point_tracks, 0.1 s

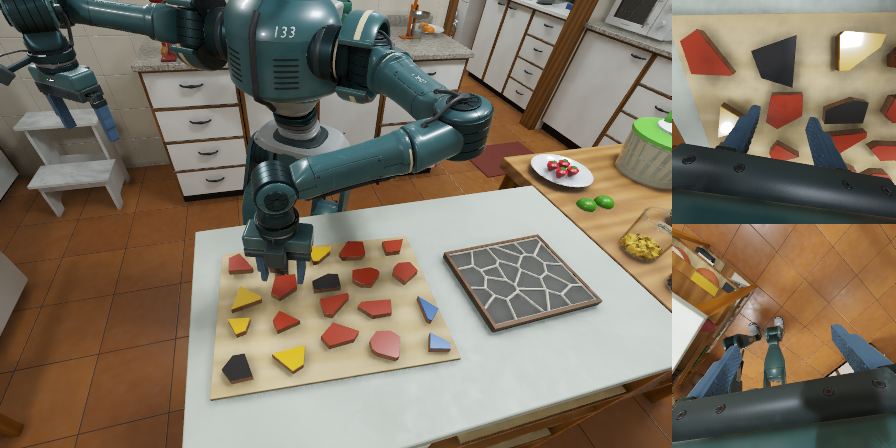R -511 -198 691, -4 72 69, -93 -29 24, 110. L -100 97 628, -5 72 70, 100 8 -2, 57. Base. Camera 1441, 5 -72 -69
0: (58.3, 67.1, 0.608)
1: (113.1, 134.5, 0.676)
2: (66.0, 120.7, 0.707)
10: (277.4, 229.6, 0.544)
11: (302.4, 276.1, 0.627)
12: (261.8, 272.7, 0.628)
base: (0.000, 0.000, 0.000)

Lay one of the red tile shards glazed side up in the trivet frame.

0: (58.4, 67.1, 0.608)
1: (113.1, 134.5, 0.676)
2: (66.0, 120.8, 0.707)
10: (278.0, 231.0, 0.548)
11: (302.8, 277.1, 0.631)
12: (262.5, 273.7, 0.632)
